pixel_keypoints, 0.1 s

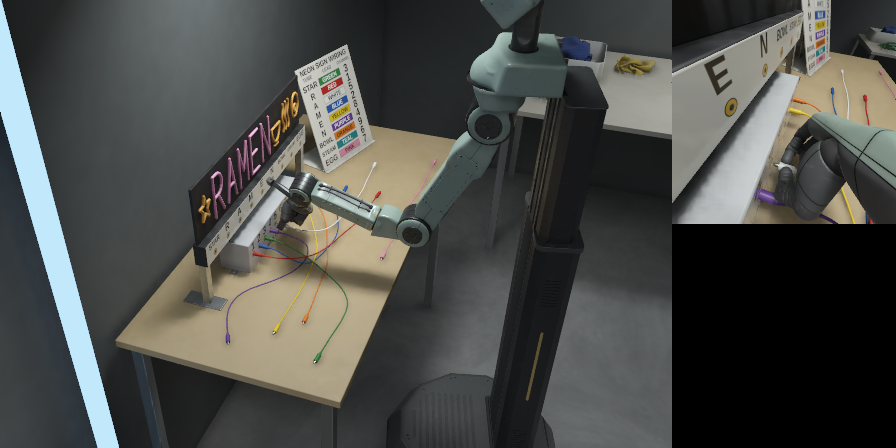R -172 8 2389, -47 74 49, 36 -35 87, 0, tips 20 45 128, 25 69 131, 8 54 76, -14 52 67. Base. Camera 2305, 0 -81 -59

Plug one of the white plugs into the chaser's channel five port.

R465461499t501504498i500496498m500499501r500500501
